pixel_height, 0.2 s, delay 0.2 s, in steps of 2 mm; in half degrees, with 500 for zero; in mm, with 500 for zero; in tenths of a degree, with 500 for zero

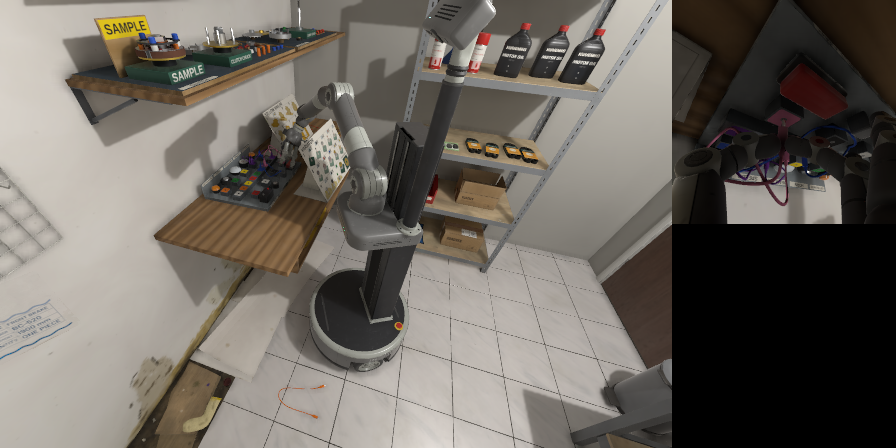R -275 752 1416, -51 84 -21, 37 -1 -93, 3, tips 0 -16 159, 30 106 171, 0 11 162, -30 93 178. Base. Camera 1689, 3 67 75, 100 -5 0

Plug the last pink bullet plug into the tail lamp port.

R280156466504494501497t500512493i500495503m500482489r500502499
